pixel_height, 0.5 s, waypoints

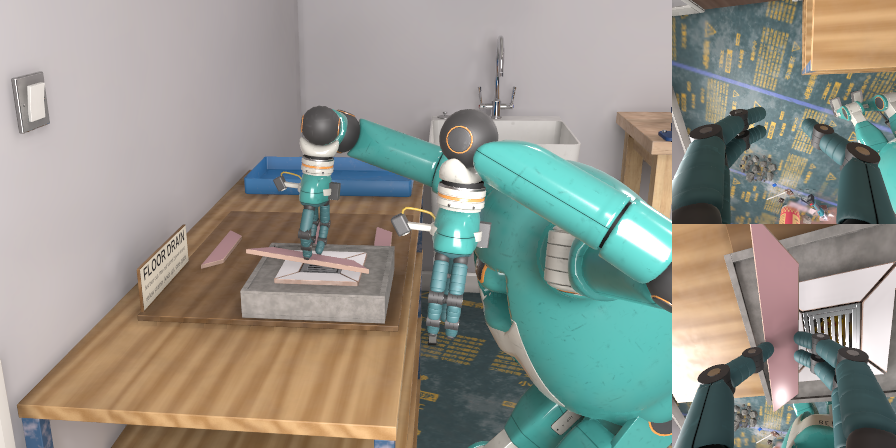R -57 496 1375, -11 99 -5, 27 8 96, 22, tips 0 -20 145, 12 19 147, -12 19 147. L 133 429 911, -12 99 -10, 22 12 97, 39, tips 0 29 145, 12 -28 147, -12 -28 147. Base. Camera 628, -1 31 95, 100 2 0

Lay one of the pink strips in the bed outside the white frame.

R315262113507485489485t500516493i500488496m500488495 L444317199500500500501t500501501i500500499m500499500 B500500500
